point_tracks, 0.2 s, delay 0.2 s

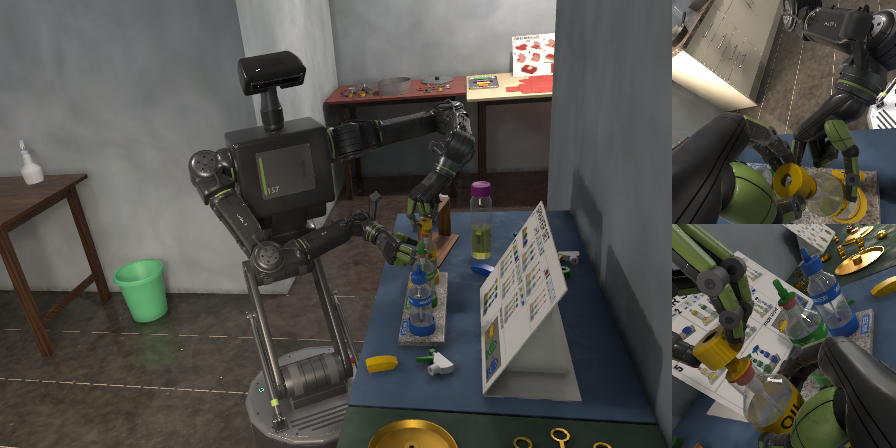R 245 78 1543, 96 27 -2, -13 41 -90, 48, tips 15 13 125, 24 76 126, 6 77 125, -9 41 57, -22 41 52. L 240 -9 1502, 12 91 41, 92 -25 30, 28, tips 16 -25 124, 24 -67 125, 7 -68 125, -10 -43 56, -22 -42 51. Base. Camera 1642, -11 -90 -41
0: (381.6, 239.7, 1.545)
1: (423.2, 245.7, 1.574)
2: (423.6, 256.9, 1.513)
3: (0.015, 0.013, 0.125)
4: (0.024, 0.076, 0.126)
5: (0.006, 0.077, 0.125)
6: (-0.009, 0.041, 0.057)
7: (-0.022, 0.041, 0.052)
10: (421.7, 177.9, 1.453)
11: (431.7, 217.5, 1.509)
12: (416.3, 221.9, 1.495)
13: (0.016, -0.025, 0.124)
14: (0.024, -0.067, 0.125)
15: (0.007, -0.068, 0.125)
16: (-0.010, -0.043, 0.056)
17: (-0.022, -0.042, 0.051)
base: (0.000, 0.000, 0.000)

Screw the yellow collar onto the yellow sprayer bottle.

0: (381.6, 239.6, 1.545)
1: (423.3, 246.8, 1.567)
2: (423.6, 255.6, 1.520)
3: (0.017, 0.039, 0.119)
4: (0.023, 0.063, 0.124)
5: (0.006, 0.063, 0.122)
6: (-0.011, 0.043, 0.056)
7: (-0.021, 0.041, 0.051)
10: (421.9, 181.5, 1.458)
11: (429.6, 221.6, 1.511)
12: (419.0, 224.6, 1.501)
13: (0.019, -0.055, 0.113)
14: (0.022, -0.051, 0.120)
15: (0.006, -0.053, 0.119)
17: (-0.021, -0.042, 0.051)
